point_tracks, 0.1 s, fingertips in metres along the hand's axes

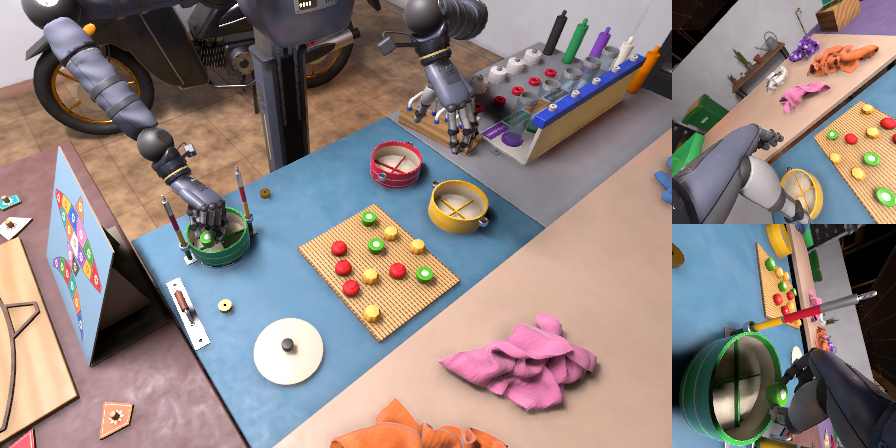R -287 25 936, -7 94 34, 97 13 -18, 17, tips 16 24 124, 15 68 125, 6 44 66, -10 41 59, -22 40 54. L 206 -187 847, -1 65 76, -56 -63 53, 96, tips 15 12 123, 21 -106 124, 4 -106 125, -13 -107 122, -28 -104 102. Base. Camera 818, 1 -65 -76
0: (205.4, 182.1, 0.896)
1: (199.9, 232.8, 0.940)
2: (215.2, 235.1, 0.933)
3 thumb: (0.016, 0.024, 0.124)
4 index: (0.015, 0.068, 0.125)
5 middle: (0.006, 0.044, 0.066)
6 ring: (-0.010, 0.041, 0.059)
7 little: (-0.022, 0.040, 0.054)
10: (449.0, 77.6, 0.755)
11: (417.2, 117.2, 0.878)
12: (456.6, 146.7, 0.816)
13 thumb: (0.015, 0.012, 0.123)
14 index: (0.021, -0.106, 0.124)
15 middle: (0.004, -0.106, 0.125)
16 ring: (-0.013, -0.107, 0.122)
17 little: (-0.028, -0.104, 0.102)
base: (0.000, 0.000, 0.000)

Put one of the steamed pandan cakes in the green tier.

0: (208.7, 193.0, 0.922)
1: (206.0, 242.2, 0.965)
2: (215.0, 243.6, 0.961)
3 thumb: (0.016, 0.028, 0.123)
4 index: (0.015, 0.064, 0.124)
5 middle: (0.006, 0.044, 0.067)
6 ring: (-0.011, 0.041, 0.059)
7 little: (-0.021, 0.040, 0.054)
10: (449.3, 78.0, 0.755)
11: (417.5, 117.5, 0.878)
12: (456.9, 147.0, 0.816)
